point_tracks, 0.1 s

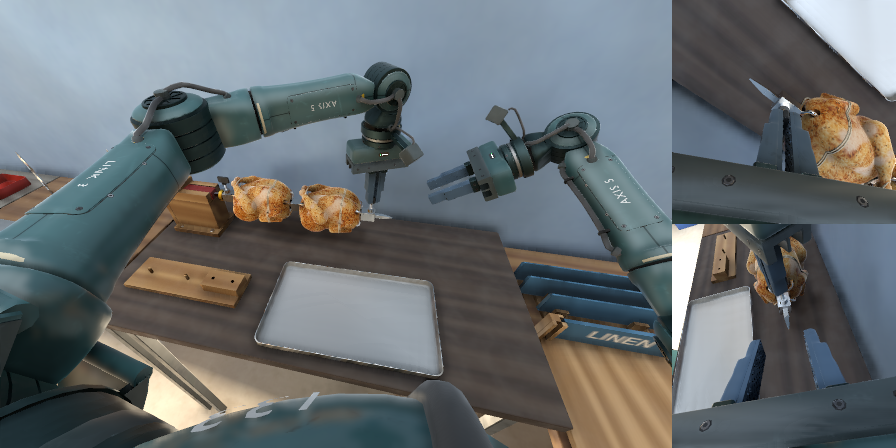R 194 -66 504, -80 31 50, 21 -65 73, 40. L 78 -59 541, 0 74 67, -97 17 -19, 5. Base. Camera 478, 0 -75 -67
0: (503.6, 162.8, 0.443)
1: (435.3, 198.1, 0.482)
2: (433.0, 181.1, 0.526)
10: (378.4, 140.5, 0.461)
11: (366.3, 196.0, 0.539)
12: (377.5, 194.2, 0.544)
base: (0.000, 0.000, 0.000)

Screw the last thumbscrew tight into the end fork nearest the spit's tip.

0: (503.4, 162.8, 0.444)
1: (435.2, 198.1, 0.482)
2: (432.8, 181.2, 0.526)
10: (377.9, 140.5, 0.462)
11: (366.7, 194.4, 0.544)
12: (376.1, 195.7, 0.541)
